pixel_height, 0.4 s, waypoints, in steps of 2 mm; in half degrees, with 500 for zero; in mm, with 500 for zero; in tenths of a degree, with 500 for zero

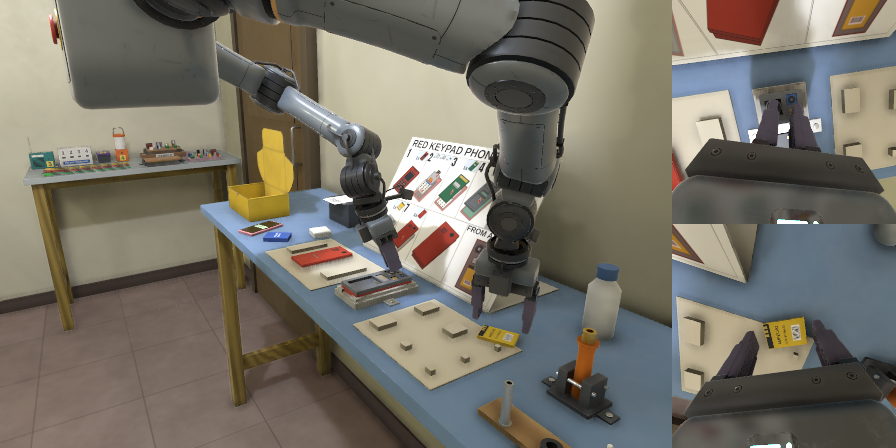R 292 410 730, 7 98 17, 83 3 -55, 76. L 121 390 945, 35 93 7, 19 0 -98, 19. Base. Camera 1382, -1 30 95, 100 2 0

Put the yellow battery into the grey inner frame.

R500316486 L355245498501480496540 B500500500
